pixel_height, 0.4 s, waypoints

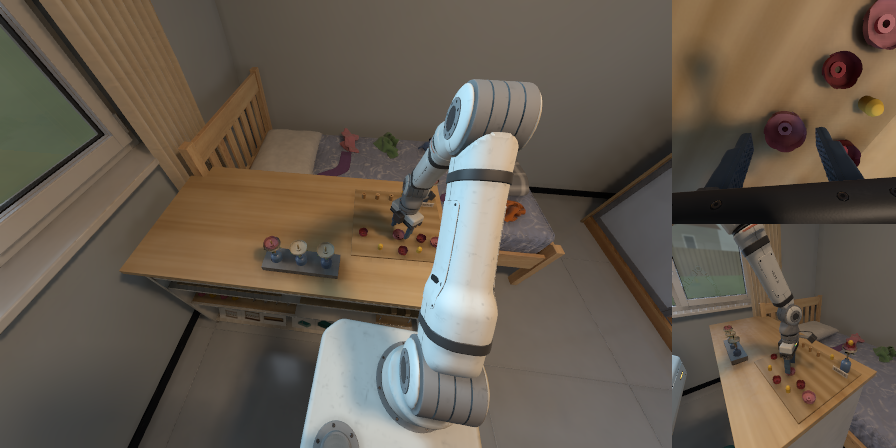R 244 705 518, 0 100 0, 52 0 -86, 61. Base. Camera 757, 0 79 61, 100 0 0

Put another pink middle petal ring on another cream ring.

R398232031499501500459 B500500500
